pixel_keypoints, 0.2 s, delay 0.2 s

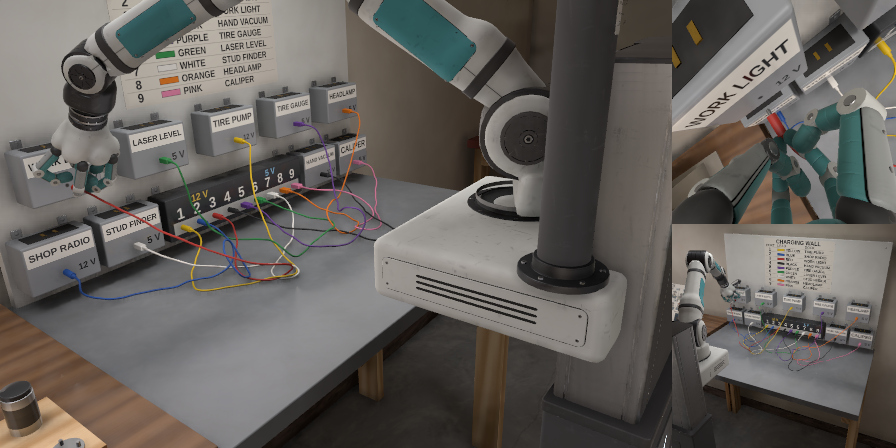R -461 -64 1036, -33 72 61, 70 62 -35, 14, tips 0 28 100, 25 -8 108, 8 1 140, -9 2 142, -25 -8 109. Base. Camera 526, -5 -93 -36

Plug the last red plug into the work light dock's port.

R252367500245441498251452502i500500500m491499496r509498496l500500501 B500500500
